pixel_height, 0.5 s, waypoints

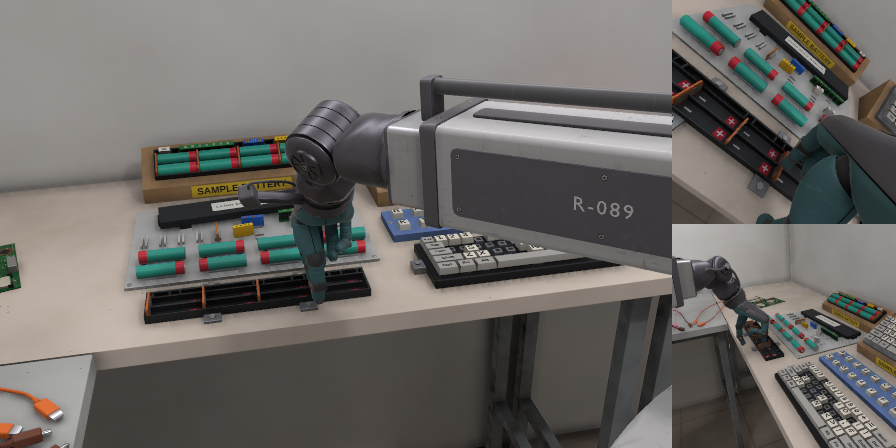R -44 468 782, 4 99 -13, -16 14 98, 29, tips 15 14 122, 15 80 123, 6 36 87, -9 31 78, -18 32 70. Base. Camera 494, -2 44 90, 100 4 0

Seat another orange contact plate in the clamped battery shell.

R313278029498500499501t500499500i501502500m500500500r500500499l500500500 B500500500
